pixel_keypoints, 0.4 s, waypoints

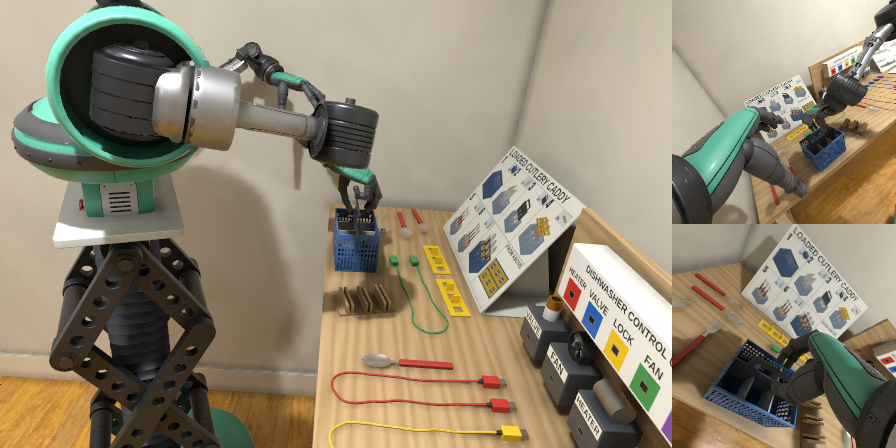R 55 -42 1122, 5 90 42, 100 -6 3, 27, tips 15 26 125, 24 68 125, 6 68 125, -10 41 63, -22 40 57. L -91 -274 1191, 19 98 0, -92 17 36, 96, tips 15 12 123, 21 -106 124, 4 -106 125, -13 -107 122, -28 -104 102. Base. Camera 583, 7 -90 -43

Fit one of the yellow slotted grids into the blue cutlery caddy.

R522370480512444481535443481t500500500i500500500m500500500r500500502l501499503 L455272500 B500500500
